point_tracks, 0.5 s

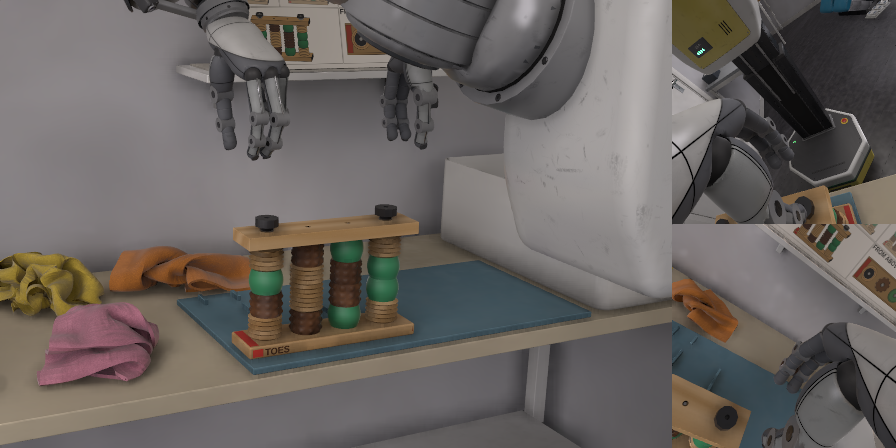R 94 -117 1307, -3 97 25, -34 -25 91, 46, tips 14 20 134, 26 81 135, 7 82 135, -11 43 71. L -110 -97 1207, -3 97 25, -67 -21 71, 45, tips 14 -20 134, 26 -81 135, 7 -82 135, -10 -44 71. Base. Camera 1288, 3 -97 -25
0: (412.6, 37.7, 1.277)
1: (418.6, 136.4, 1.277)
2: (397.7, 127.9, 1.337)
3: (0.014, 0.020, 0.134)
4: (0.026, 0.081, 0.135)
5: (0.007, 0.082, 0.135)
6: (-0.011, 0.043, 0.071)
10: (243.6, 39.0, 1.177)
11: (226.5, 137.1, 1.231)
12: (259.8, 145.4, 1.184)
13: (0.014, -0.020, 0.134)
14: (0.026, -0.081, 0.135)
15: (0.007, -0.082, 0.135)
16: (-0.010, -0.044, 0.071)
base: (0.000, 0.000, 0.000)

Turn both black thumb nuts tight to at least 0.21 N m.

done
